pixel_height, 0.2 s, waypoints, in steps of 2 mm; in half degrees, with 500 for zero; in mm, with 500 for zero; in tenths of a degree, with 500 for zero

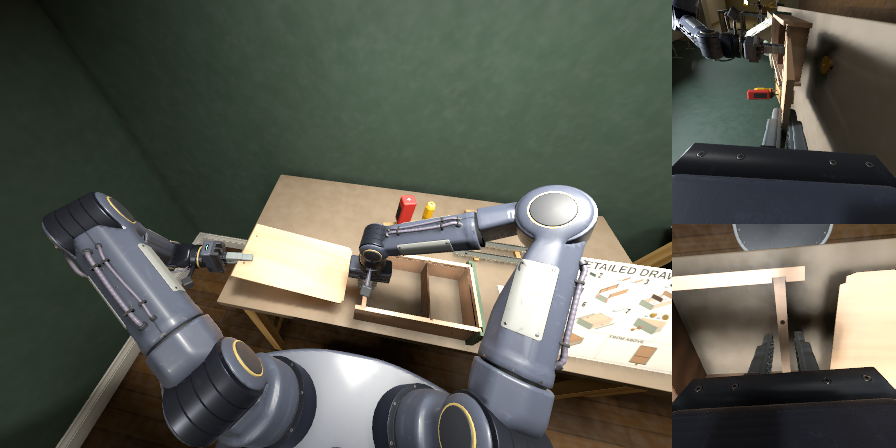R 93 698 328, 0 100 0, -98 0 17, 26. L -261 650 388, 98 17 4, -17 99 3, 6. Base. Camera 1583, 0 78 63, 100 0 0

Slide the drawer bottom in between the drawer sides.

R368280462500484500514 L248258467500500499494 B500500500
